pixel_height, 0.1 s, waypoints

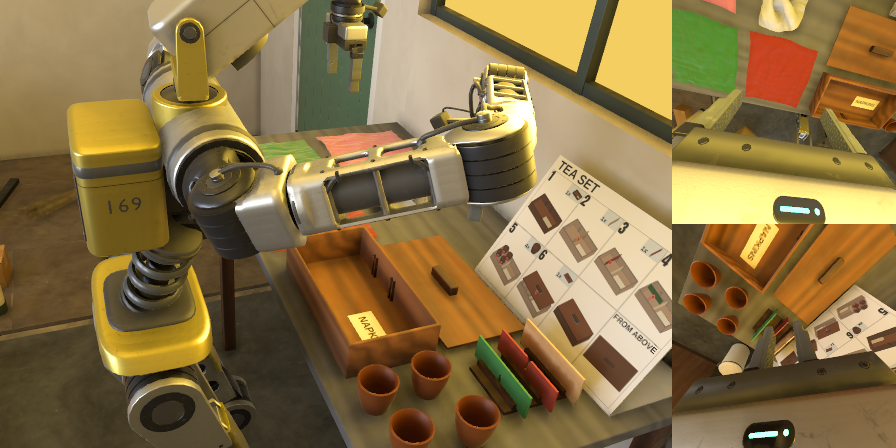R 265 516 887, 0 100 0, 25 0 97, 26. L 44 451 1295, 0 100 0, 37 0 -93, 110. Base. Camera 803, 4 53 84, 100 -7 0

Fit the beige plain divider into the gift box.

R498231255500528500500 L341076352 B500500499
